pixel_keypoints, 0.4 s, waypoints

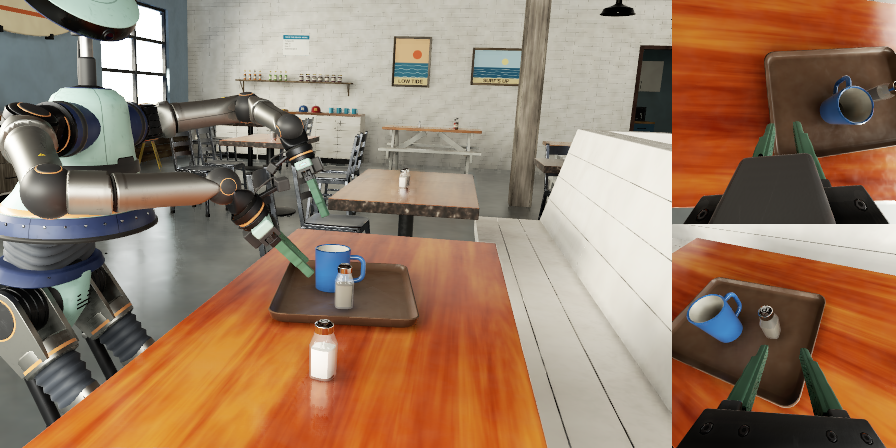R -62 80 1220, 63 65 42, 23 36 -90, 46. L -30 -30 1554, 38 92 4, -8 7 -99, 26. Camera 439, 3 -98 -20

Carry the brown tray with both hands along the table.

R421522482453585473450607481 L495466524522522520522522519
